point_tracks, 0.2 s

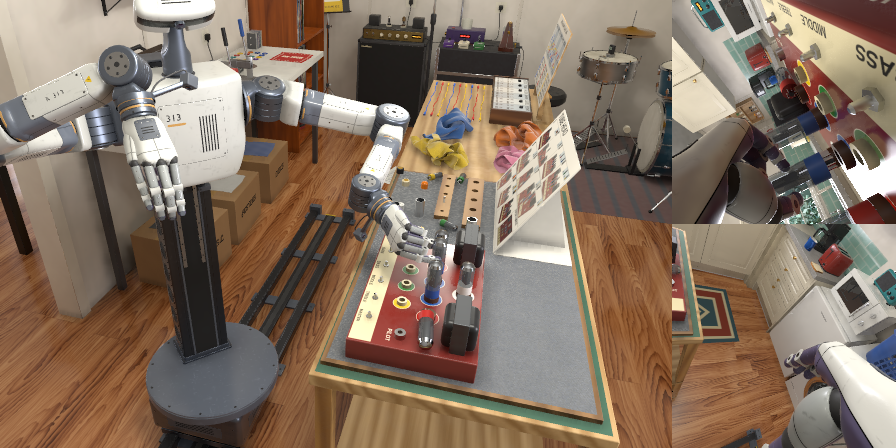R -295 -50 954, -2 86 51, 50 45 -74, 96, tips 15 -12 123, 21 106 124, 4 106 125, -13 107 122, -28 104 102. L 215 64 1168, 93 37 -7, 26 -49 83, 15, tips 15 -26 124, 15 -66 126, 6 -45 62, -10 -42 56, -22 -42 51. Base. Camera 788, 2 -86 -51
0: (156.5, 130.0, 0.892)
1: (158.3, 181.5, 0.997)
2: (176.4, 208.8, 0.911)
3: (0.015, -0.012, 0.123)
4: (0.021, 0.106, 0.124)
5: (0.004, 0.106, 0.125)
6: (-0.013, 0.107, 0.122)
7: (-0.028, 0.104, 0.102)
10: (382.8, 232.1, 1.176)
11: (435.7, 248.5, 1.182)
12: (434.0, 257.2, 1.153)
13: (0.015, -0.026, 0.124)
14: (0.015, -0.066, 0.126)
15: (0.006, -0.045, 0.062)
16: (-0.010, -0.042, 0.056)
17: (-0.022, -0.042, 0.051)
base: (0.000, 0.000, 0.000)

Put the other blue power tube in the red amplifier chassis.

0: (156.5, 129.8, 0.892)
1: (158.3, 181.4, 0.997)
2: (176.3, 208.7, 0.911)
10: (382.7, 232.6, 1.176)
11: (435.0, 251.2, 1.177)
12: (433.9, 256.3, 1.160)
13: (0.016, -0.038, 0.122)
14: (0.017, -0.054, 0.123)
15: (0.006, -0.045, 0.063)
16: (-0.011, -0.043, 0.056)
17: (-0.021, -0.041, 0.051)
